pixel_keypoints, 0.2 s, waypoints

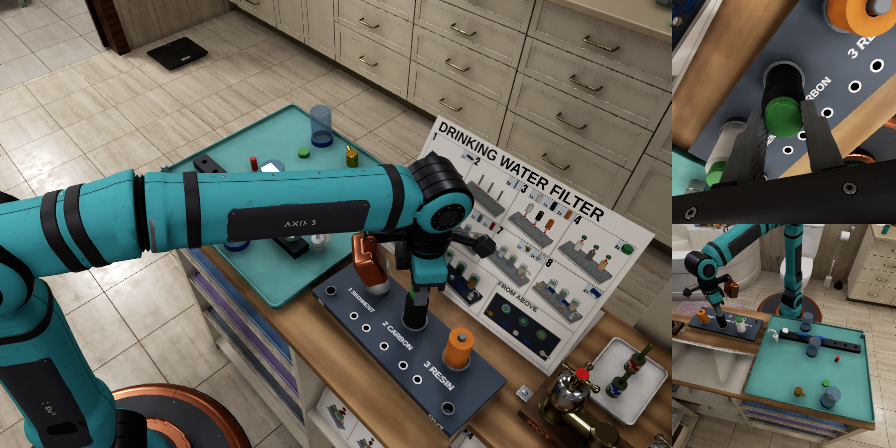R 140 111 844, 3 67 74, 3 74 -67, 29. Camera 844, -3 -67 -74

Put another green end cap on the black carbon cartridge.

R588530504580591492581605515
